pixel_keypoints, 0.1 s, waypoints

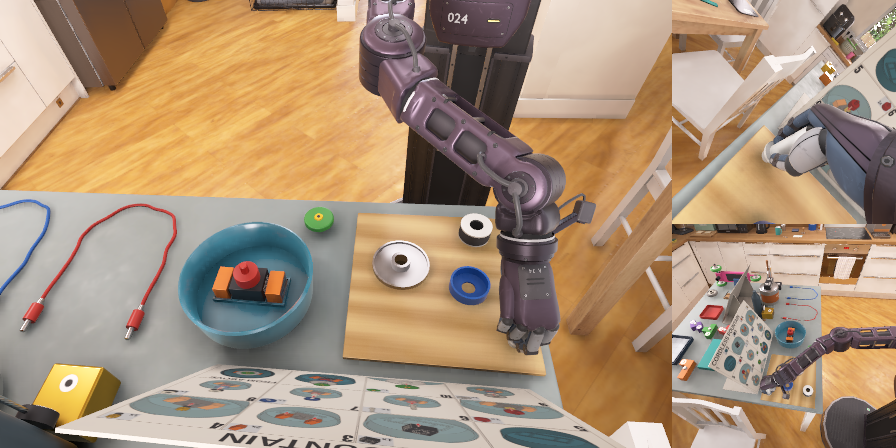R 244 140 551, 6 64 77, 2 77 -64, 11, tips 13 27 104, 20 50 106, 5 51 105, -8 33 53, -17 33 47. Base. Camera 1433, -6 -64 -76

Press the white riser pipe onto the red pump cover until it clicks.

R728539409691616419696638430t502516495i499490496m500492497r500500498l500500498 B500500500
